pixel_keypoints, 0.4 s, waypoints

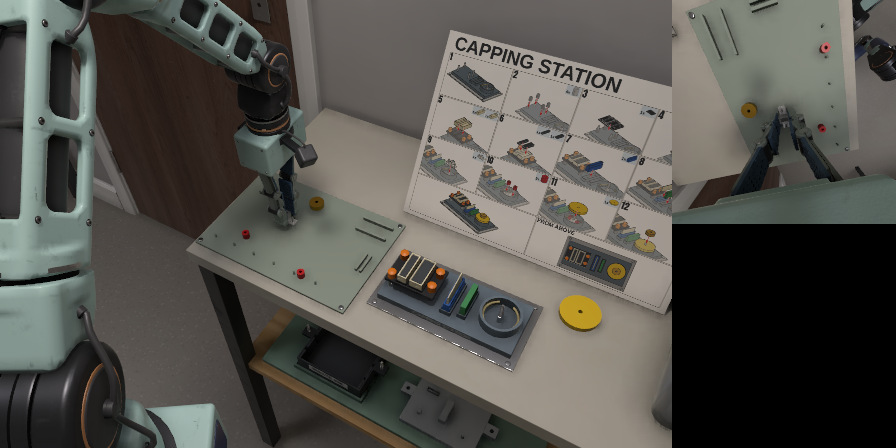R -85 -26 1031, 7 66 75, -53 66 -54, 16. Base. Camera 775, -6 -67 -74

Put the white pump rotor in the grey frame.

R454370442468448446458466448 B500500500
